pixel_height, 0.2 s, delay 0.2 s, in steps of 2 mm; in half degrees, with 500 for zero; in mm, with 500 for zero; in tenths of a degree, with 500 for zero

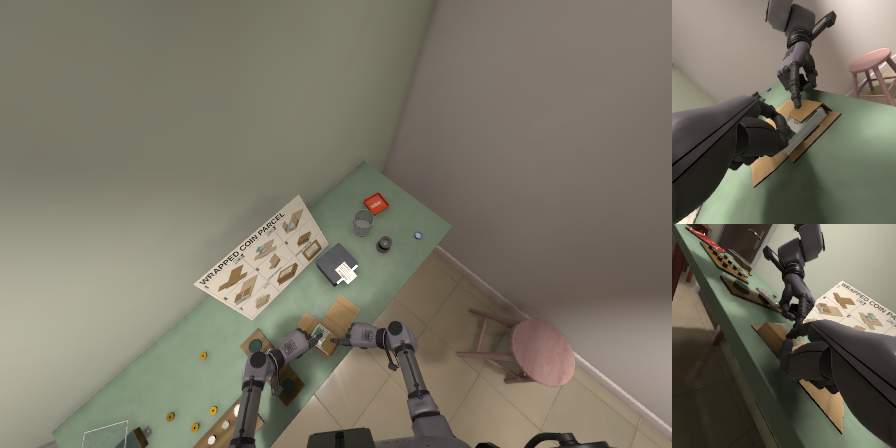R 54 972 -47, -36 93 4, -93 -36 10, 0, tips 33 78 94, 27 119 117, 5 40 64, -11 38 58, -27 36 55. L -100 958 -55, 28 94 19, -76 34 -55, 0, tips 33 -78 94, 25 -95 125, 5 -41 64, -11 -37 59, -27 -36 55. Base. Camera 1834, 0 91 41, 100 0 0

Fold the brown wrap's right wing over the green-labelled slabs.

R349338430500499498500t500499500i499489505m500500500r500500500l500500500 L293327450486514513500t500500500i502488497m500500500r500500500l500500500
